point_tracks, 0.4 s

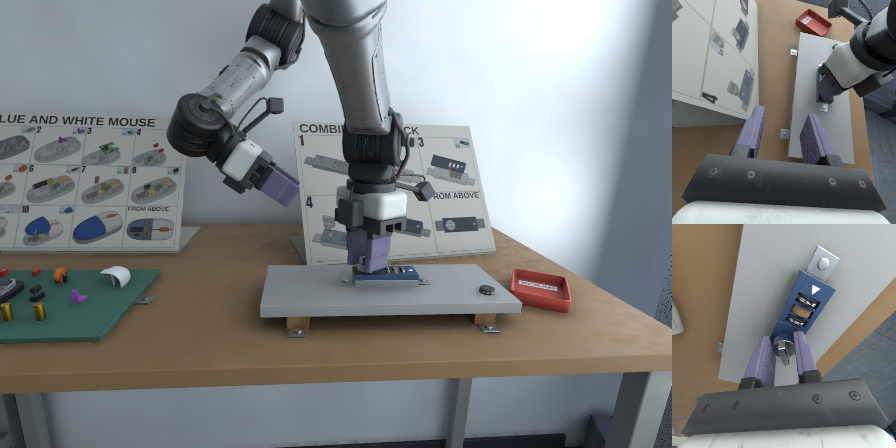R 46 50 582, -3 96 26, 64 22 -73, 26. L -80 -56 649, 80 55 24, 10 27 -96, 46. Base. Camera 275, 3 -96 -26
0: (370.5, 176.5, 0.551)
1: (355.8, 252.7, 0.599)
2: (377.4, 261.4, 0.565)
10: (224.4, 145.6, 0.621)
11: (286.7, 193.0, 0.618)
12: (287.3, 185.7, 0.681)
base: (0.000, 0.000, 0.000)

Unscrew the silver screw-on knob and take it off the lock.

0: (370.5, 176.5, 0.551)
1: (352.5, 251.3, 0.605)
2: (381.2, 262.9, 0.560)
10: (224.1, 145.6, 0.621)
11: (286.3, 193.0, 0.618)
12: (287.0, 185.7, 0.681)
